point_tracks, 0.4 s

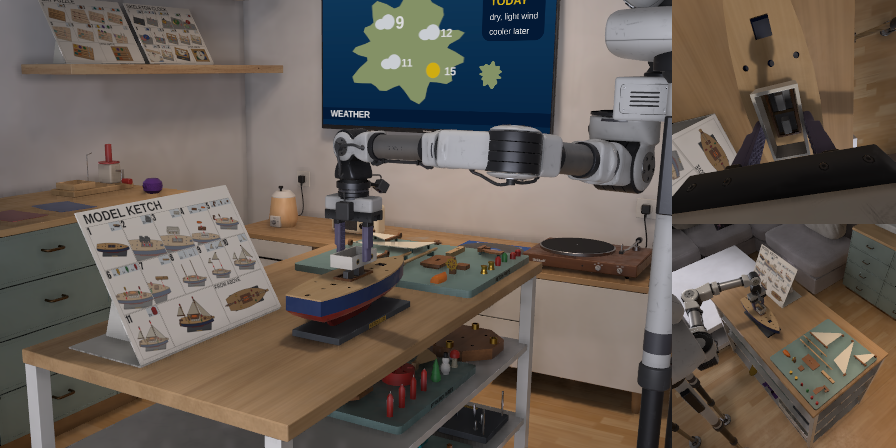R 36 62 1635, 1 98 19, 84 9 -53, 51. Base. Camera 521, 0 -98 -19
0: (352.5, 195.3, 1.613)
1: (338.2, 250.9, 1.654)
2: (367.6, 254.9, 1.616)
base: (0.000, 0.000, 0.000)

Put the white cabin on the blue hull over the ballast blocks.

0: (350.8, 198.5, 1.620)
1: (339.4, 255.0, 1.655)
2: (364.8, 257.5, 1.622)
